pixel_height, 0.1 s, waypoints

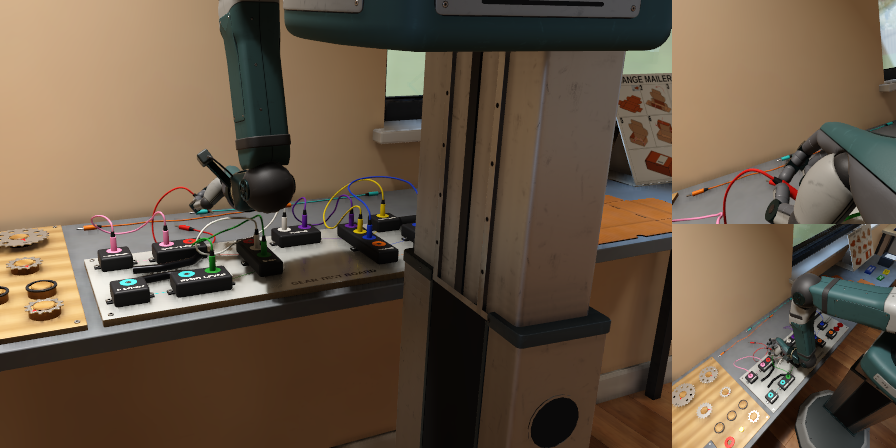R -235 328 1130, -78 54 33, 25 -21 95, 0, tips 18 37 105, 19 54 107, 6 45 63. Base. Camera 426, 1 31 95, 100 -2 0

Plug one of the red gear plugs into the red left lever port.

R195201098500500500500t502516491i504483487m500499500 B500500500
